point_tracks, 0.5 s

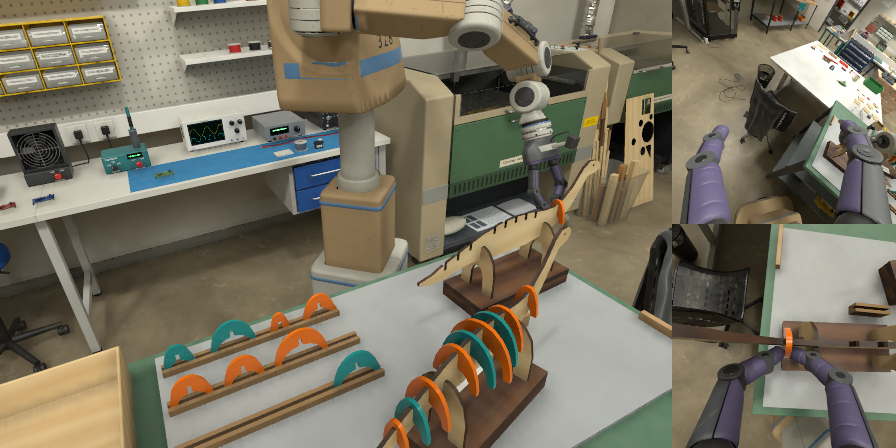R 461 -39 951, 23 97 6, -89 24 -40, 4, tips 0 -7 145, 0 13 146. L 540 -506 1217, 64 71 -29, -45 4 -89, 126, tips 0 75 146, 0 -74 147. Base. Camera 619, -6 -87 -49
0: (539.5, 149.8, 0.944)
1: (554.6, 203.6, 0.956)
2: (546.8, 206.1, 0.947)
3: (0.000, -0.007, 0.145)
4: (0.000, 0.013, 0.146)
10: (500.0, 12.6, 1.251)
11: (531.3, 28.6, 1.151)
12: (534.0, 46.5, 1.282)
13: (0.000, 0.075, 0.146)
14: (0.000, -0.074, 0.147)
base: (0.000, 0.000, 0.000)

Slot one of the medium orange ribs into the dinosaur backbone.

0: (536.0, 142.0, 0.941)
1: (551.1, 196.1, 0.953)
2: (543.4, 198.5, 0.944)
3: (0.000, -0.010, 0.145)
4: (0.000, 0.011, 0.146)
10: (500.1, 12.6, 1.251)
11: (531.3, 28.6, 1.151)
12: (534.1, 46.4, 1.282)
